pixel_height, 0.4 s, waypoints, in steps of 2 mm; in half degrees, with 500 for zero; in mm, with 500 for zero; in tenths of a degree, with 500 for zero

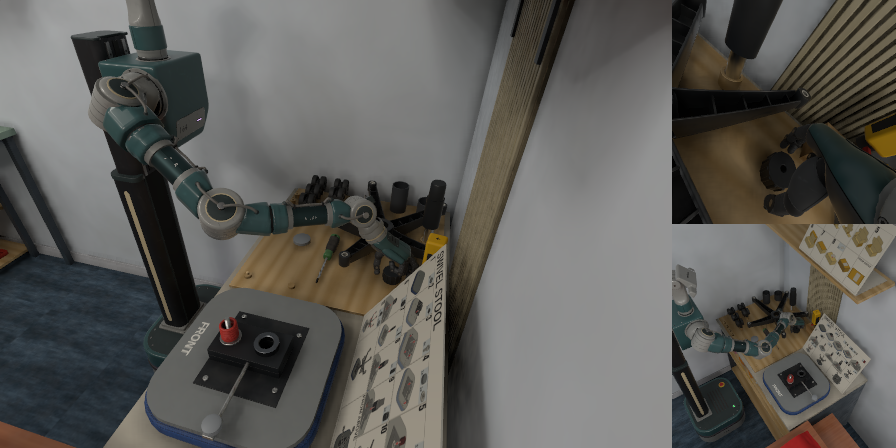R 174 679 754, 0 100 0, 99 0 -16, 69, tips 15 5 124, 24 89 126, 6 89 125, -10 40 66, -22 39 60. Base. Camera 1429, 1 57 82, 100 -2 0

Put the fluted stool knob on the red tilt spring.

R392271375500500500490t500505500i500496500m500494500l500500500 B500500500
